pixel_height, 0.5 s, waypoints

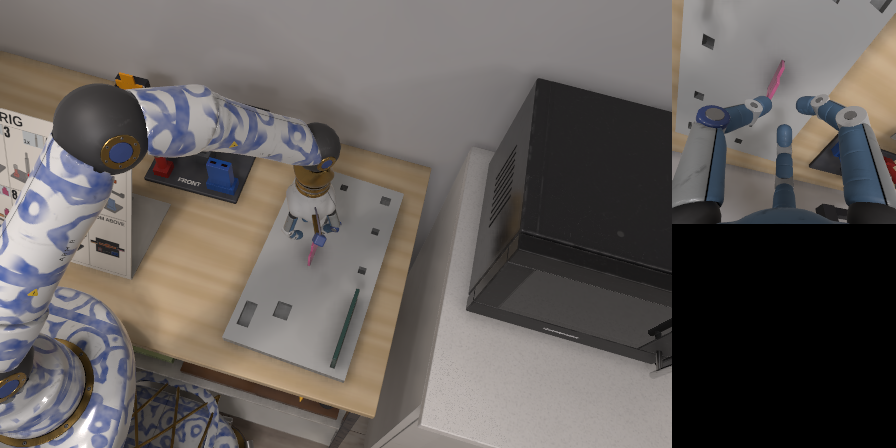R 18 887 495, -1 100 0, -94 -1 35, 30, tips 0 -23 147, 20 12 147, -19 12 147. Base. Camera 1018, 7 87 49, 100 -8 0

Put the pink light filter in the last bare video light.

R313234107500499499501t500501500i500500500m500500500 B500500500
